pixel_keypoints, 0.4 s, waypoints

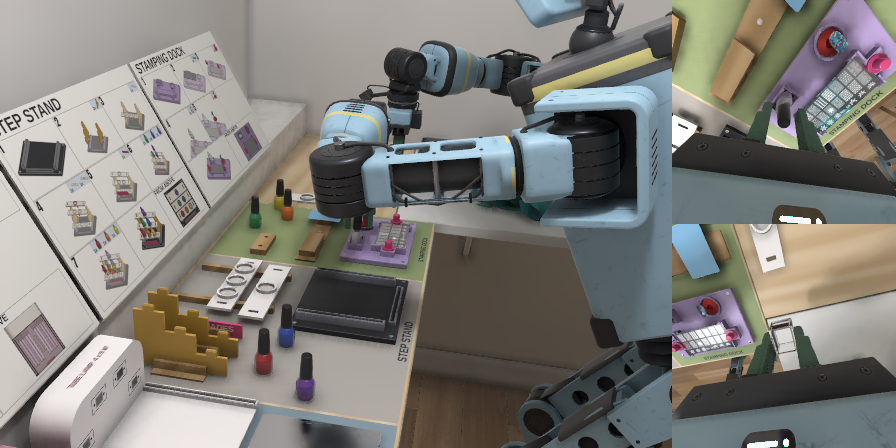R 138 -144 1626, -5 92 38, 19 -37 91, 29. L 43 -5 1432, -5 91 40, 97 -4 22, 33. Base. Camera 622, 5 -92 -39

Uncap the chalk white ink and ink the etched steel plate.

R565324500559406502561399498 L524409500526494497516494503 B500500500
